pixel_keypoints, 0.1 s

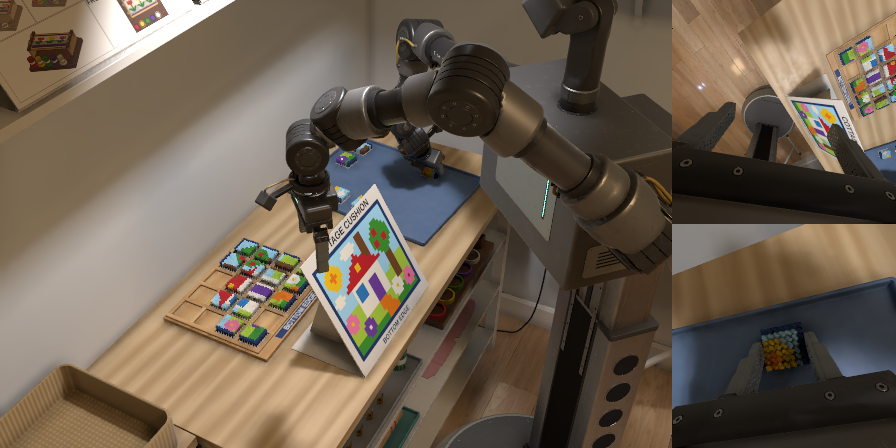R 283 -164 2312, 36 33 87, 82 34 -47, 49. L -41 38 1411, 3 79 61, -29 -58 76, 110. Base. Camera 1330, -3 -79 -61

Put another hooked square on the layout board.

R583390500585411499603419501 L473449500 B500500500
